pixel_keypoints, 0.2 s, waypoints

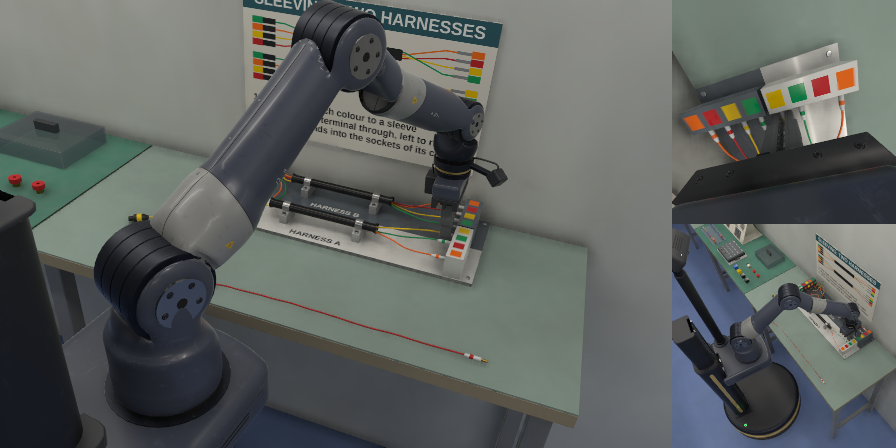R 207 10 1172, 0 85 53, -35 50 -79, 5. Base. Camera 691, 6 -83 -55

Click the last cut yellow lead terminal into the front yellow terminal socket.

R619423499614503497612512501 B500500500
